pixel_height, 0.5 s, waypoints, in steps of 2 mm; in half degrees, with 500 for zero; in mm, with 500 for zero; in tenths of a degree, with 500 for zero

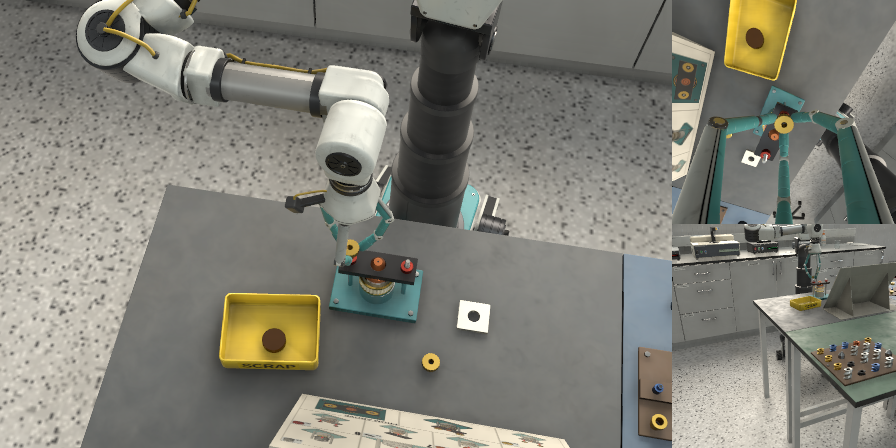R 13 1136 590, 1 100 0, 27 0 96, 24, tips 0 -19 199, 17 9 199, -15 8 198. Base. Camera 2065, -1 87 49, 100 1 0

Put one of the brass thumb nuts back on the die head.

R350251458500500500485t500516495i479486491m519489493 B501500500
